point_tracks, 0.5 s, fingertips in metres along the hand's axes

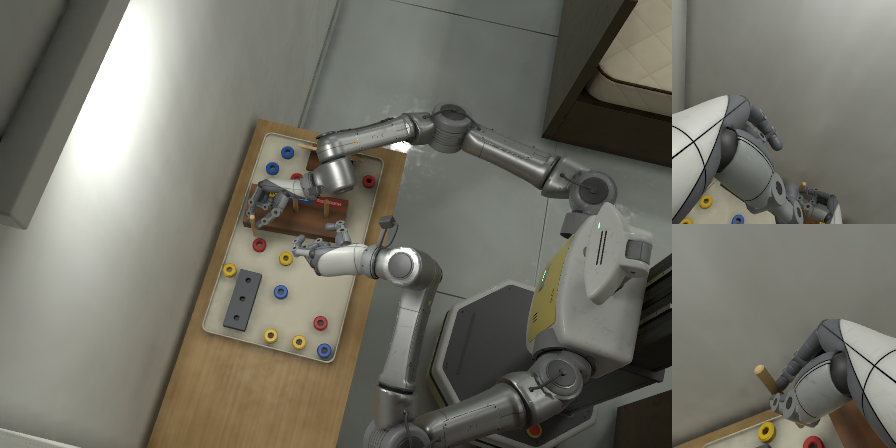R -195 -9 1698, -55 81 22, -78 -59 21, 0, tips 17 38 134, 18 61 135, 7 48 68, -11 46 60. L -44 15 1423, -37 -48 80, 90 -40 18, 27, tips 15 -21 123, 16 -81 124, 7 -47 80, -11 -43 71. Camera 2517, 2 -37 -93
0: (280.7, 178.5, 1.672)
1: (257.3, 221.7, 1.696)
2: (251.0, 216.8, 1.700)
3 thumb: (0.017, 0.038, 0.134)
4 index: (0.018, 0.061, 0.135)
5 middle: (0.007, 0.048, 0.068)
6 ring: (-0.011, 0.046, 0.060)
10: (335.7, 261.1, 1.328)
11: (323.9, 225.6, 1.428)
12: (303.0, 235.0, 1.419)
13 thumb: (0.015, -0.021, 0.123)
14 index: (0.016, -0.081, 0.124)
15 middle: (0.007, -0.047, 0.080)
16 ring: (-0.011, -0.043, 0.071)

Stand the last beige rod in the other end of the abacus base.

0: (289.4, 146.0, 1.719)
1: (267.1, 188.9, 1.742)
2: (260.8, 184.2, 1.746)
3 thumb: (0.018, 0.049, 0.131)
4 index: (0.019, 0.050, 0.132)
10: (335.8, 260.7, 1.328)
11: (324.1, 225.2, 1.428)
12: (303.1, 234.6, 1.419)
14 index: (0.017, -0.082, 0.123)
